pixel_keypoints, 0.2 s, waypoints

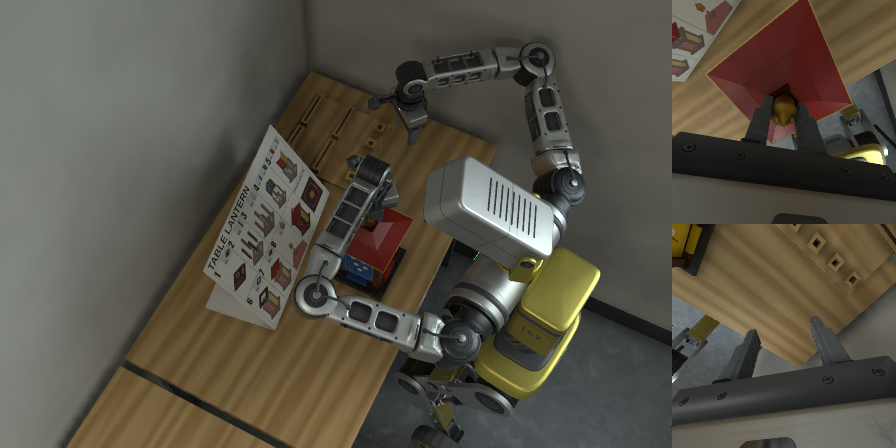R 174 -235 1942, 2 46 89, -39 -81 43, 60. L 79 -13 1808, 1 45 89, 97 -23 11, 29. Base. Camera 1856, -1 -46 -89

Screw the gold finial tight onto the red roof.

R571316500575377500561341500 L534453501547484501518496500 B500500500
